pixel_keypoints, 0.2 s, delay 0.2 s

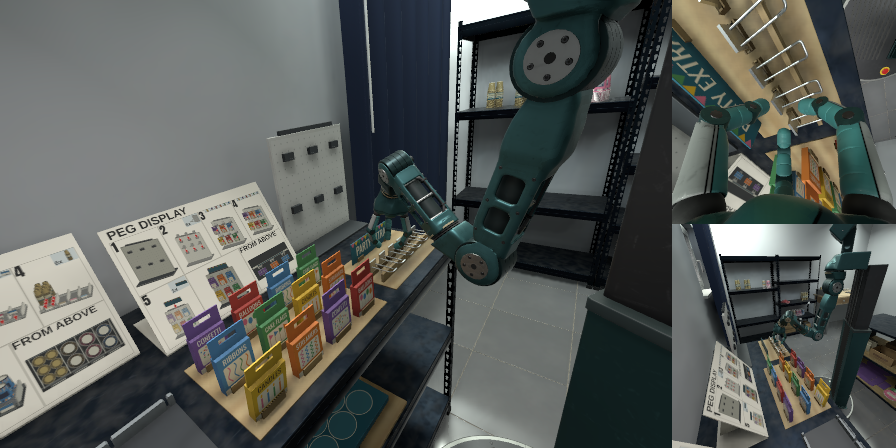R 146 48 857, 0 89 46, -14 45 -88, 40, tips 0 -28 152, 24 14 152, -24 14 152. Base. Camera 462, -11 -92 -37

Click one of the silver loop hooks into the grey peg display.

R553470506550522501550536510t500499500i500500500m500500500 B500500500
